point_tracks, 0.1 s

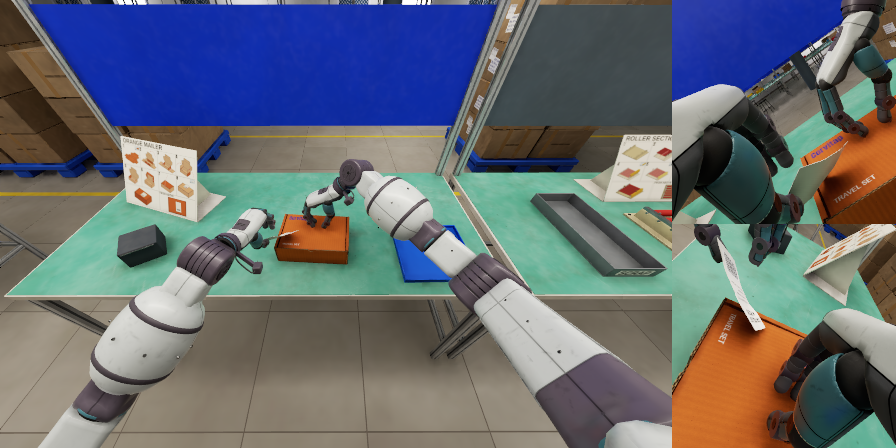R -63 -2 839, -4 74 68, -97 -19 15, 22, tips 22 39 152, 30 81 154, 6 82 154. L -221 29 721, 7 26 96, -15 96 -25, 32, tips 21 -31 153, 29 -83 155, 6 -83 154. Base. Head 0 45. Camera 690, 0 -71 -71
0: (317.9, 196.2, 0.758)
1: (323.5, 223.4, 0.836)
2: (312.8, 221.3, 0.842)
3: (0.022, 0.039, 0.152)
4: (0.030, 0.081, 0.154)
5: (0.006, 0.082, 0.154)
10: (249.8, 222.1, 0.605)
11: (264.4, 240.0, 0.714)
12: (268.1, 224.4, 0.727)
13: (0.021, -0.031, 0.153)
14: (0.029, -0.083, 0.155)
15: (0.006, -0.083, 0.154)
base: (0.000, 0.000, 0.000)
head: (-0.002, 0.785)

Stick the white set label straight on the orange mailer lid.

0: (318.5, 197.2, 0.762)
1: (324.8, 224.5, 0.839)
2: (312.7, 222.1, 0.847)
3: (0.021, 0.034, 0.153)
4: (0.030, 0.081, 0.155)
5: (0.006, 0.083, 0.154)
10: (231.7, 211.9, 0.615)
11: (247.2, 236.6, 0.713)
12: (252.8, 222.1, 0.734)
13: (0.021, -0.032, 0.153)
15: (0.006, -0.082, 0.154)
